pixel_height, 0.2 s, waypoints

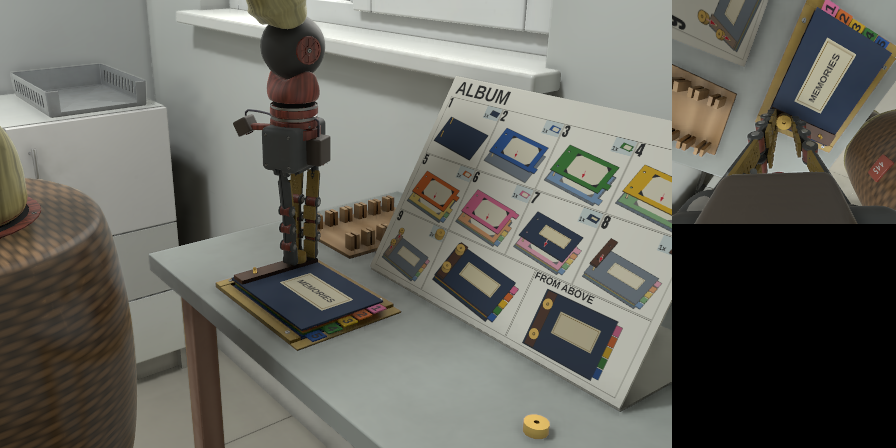R -57 409 956, -1 100 0, -44 0 -90, 22. Base. Camera 452, 0 37 93, 100 0 0

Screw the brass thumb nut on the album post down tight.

R297246042500504499478 B500500500
